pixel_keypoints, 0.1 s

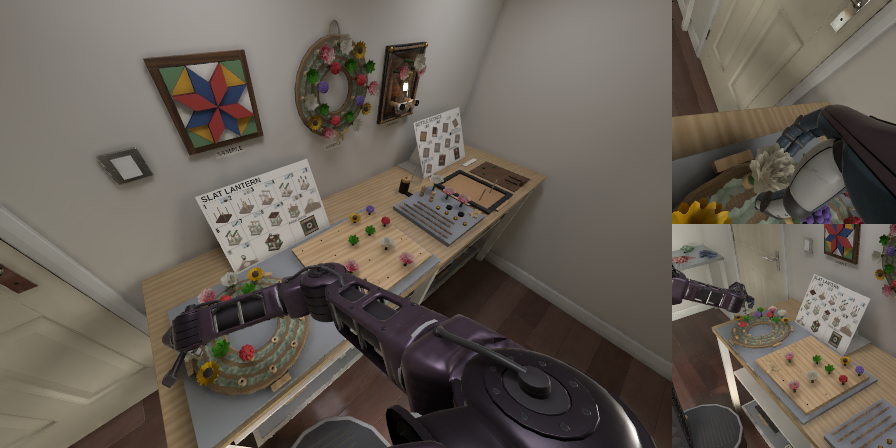R -363 309 565, 0 71 70, -95 -23 23, 46, tips 13 9 104, 20 69 105, 5 68 105, -9 36 47, -19 35 43. Base. Head -26 44. Camera 710, 0 -72 -70

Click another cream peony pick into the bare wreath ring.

R328655495365691494341676497t500496500i499505500m500504500r500500500l500500500 B500500500 E500500
